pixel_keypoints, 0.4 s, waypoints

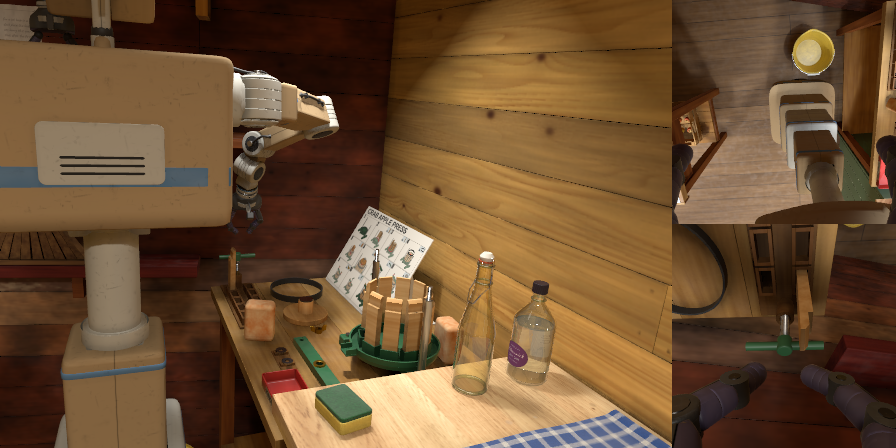R -283 17 1620, -19 73 66, -95 1 -30, 24, tips 0 -21 146, 0 20 147. L -658 -348 1258, -6 97 25, 94 -3 34, 126, tips 0 75 146, 0 -74 147. Base. Camera 1476, 6 -97 -25

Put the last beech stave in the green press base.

R403481524405524523391524522i500501500 L218198500255281500186275500 B500500500
